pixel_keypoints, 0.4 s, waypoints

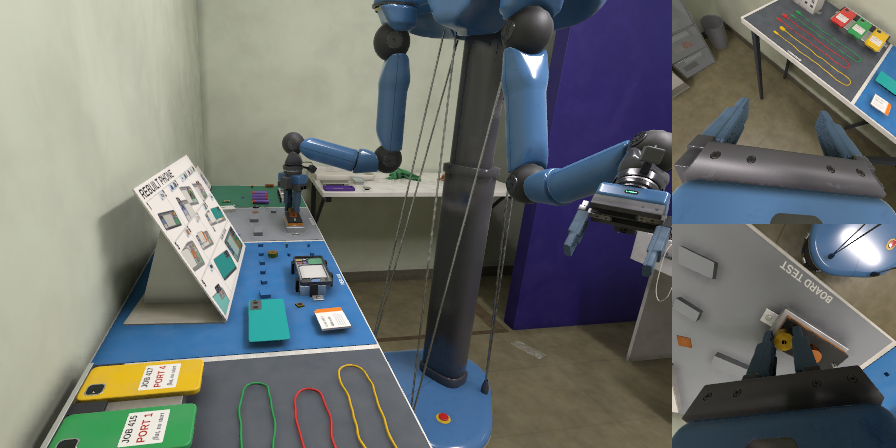R -152 -54 1472, -5 96 29, 82 20 -54, 25. L 412 46 644, -57 75 -34, -71 -24 66, 94. Base. Camera 438, 4 -95 -29

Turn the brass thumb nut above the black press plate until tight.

R456425500455475498457476502 L794458500 B500500500
